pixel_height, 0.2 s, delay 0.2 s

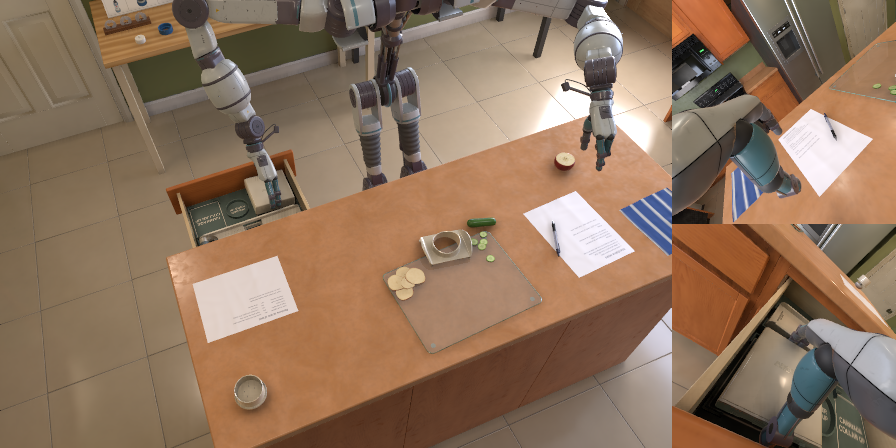R -330 1623 1411, -6 100 -3, 37 0 -93, 119, tips 21 -27 144, 30 142 145, 6 142 146. L 735 1304 1234, 1 98 -17, -11 17 98, 58, tips 21 -5 153, 21 -111 154, 8 -54 93. Base. Camera 1681, -4 79 61, 100 5 0

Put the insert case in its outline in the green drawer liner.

R270190051502500492499t500520507i499483506m500493502 L591154376500500500501t500500500i500500500m500500500 B500500500
